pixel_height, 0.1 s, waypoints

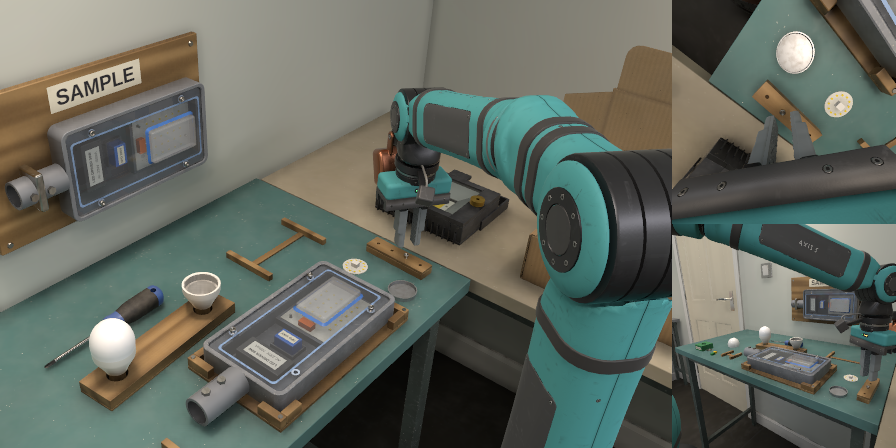R 155 692 1013, 0 100 -1, -95 0 -30, 18. Camera 751, 3 55 83, 100 -5 0

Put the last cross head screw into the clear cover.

R407238055500498500500
